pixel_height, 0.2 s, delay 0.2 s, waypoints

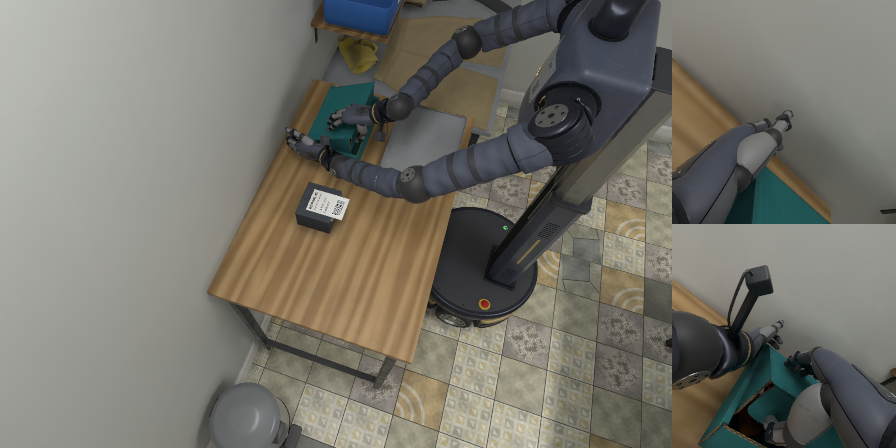R 20 1097 889, -23 97 8, -91 -25 32, 77, tips 18 13 121, 21 105 124, 4 104 125, -12 105 122, -28 103 103. L -113 1128 944, -6 12 99, 95 -28 9, 0, tips 64 -96 80, 23 -81 105, 5 -84 111, -13 -79 106, -31 -69 91. Base. Camera 1217, -1 89 46, 100 1 0

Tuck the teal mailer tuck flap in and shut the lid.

R347136108500500500486t500502499i500498501m500499501r500500500l500500500 L306127088500500500500t500500501i500500500m500500500r500499501l500501499 B500500499
